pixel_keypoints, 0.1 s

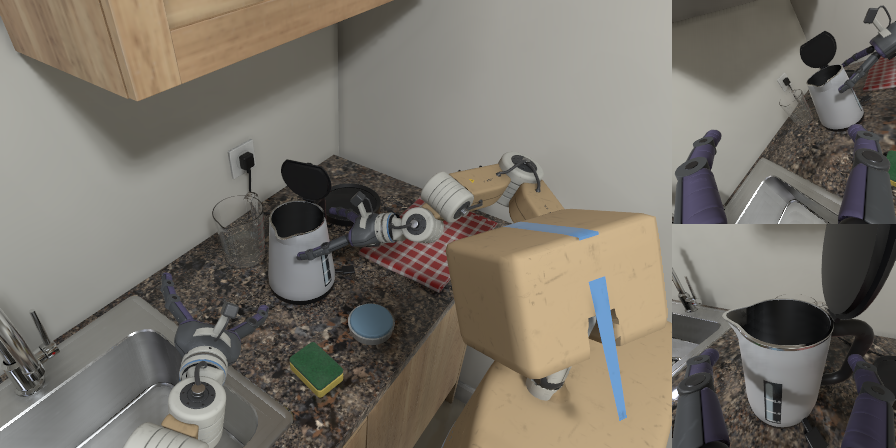R -38 17 1040, -86 6 50, 38 -57 72, 126, tips 0 -82 141, 0 82 142. L -192 114 778, -11 -48 87, 88 36 31, 126, tips 0 81 142, 0 -81 143. Camera 829, -1 -78 -62

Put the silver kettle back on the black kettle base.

R519507515456542516484482513t500503502i500495503 L372682500422625500336582499i500500499
